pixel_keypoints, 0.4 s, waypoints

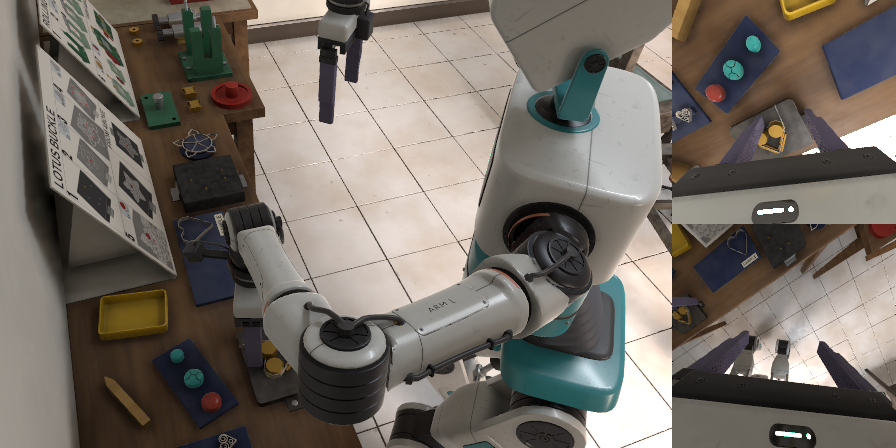R 6 -230 1111, -6 70 71, 33 -66 68, 128. L -132 186 1031, -6 70 71, -3 -71 70, 77. Base. Camera 897, 6 -70 -71

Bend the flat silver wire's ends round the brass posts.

R507214500 L406643459403673461418748464 B500500500
